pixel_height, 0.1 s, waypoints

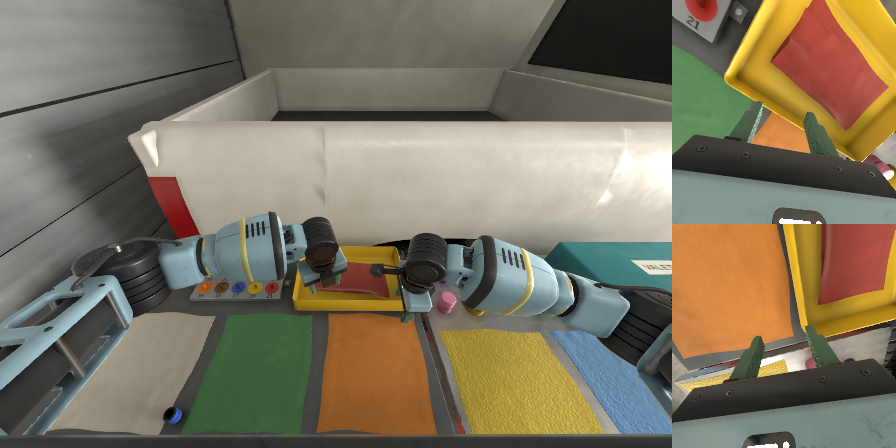R 170 524 304, 0 99 11, 1 -11 99, 58. L -30 523 365, 3 99 17, 92 -9 38, 58. Base. Head 0 40. Camera 635, 0 64 77, 100 0 0

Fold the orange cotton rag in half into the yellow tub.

R405310108498500500500 L326291112496527505500 B500500500 E500500
